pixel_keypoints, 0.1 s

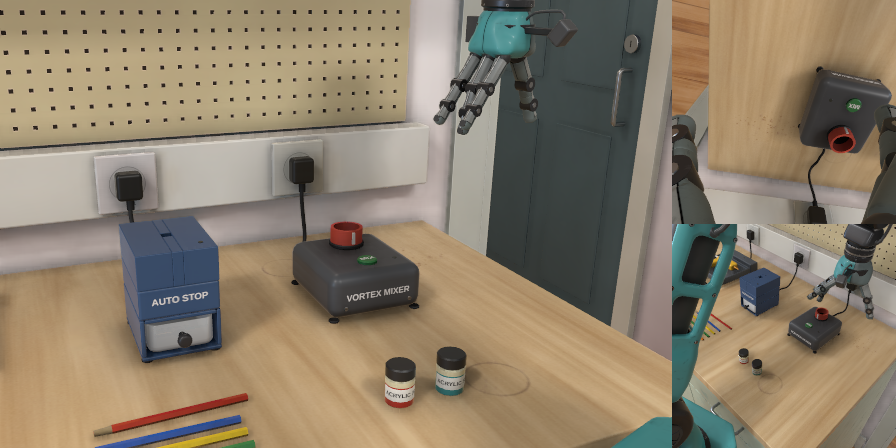R 195 -128 874, -1 95 31, -77 19 -61, 106, tips 0 -64 122, 19 82 112, 0 62 123, -19 82 112. Camera 404, 1 -95 -31

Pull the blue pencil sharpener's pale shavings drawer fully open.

R669185500t500500500i500504496r500504496
